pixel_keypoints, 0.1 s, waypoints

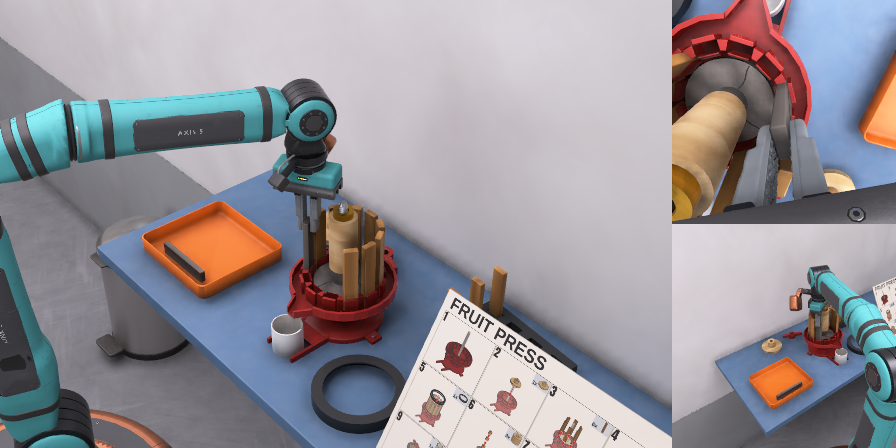R -48 -2 1658, 0 81 58, -95 -19 27, 11. Camera 1165, 0 -81 -59

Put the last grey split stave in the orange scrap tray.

R470394492477484493467480491
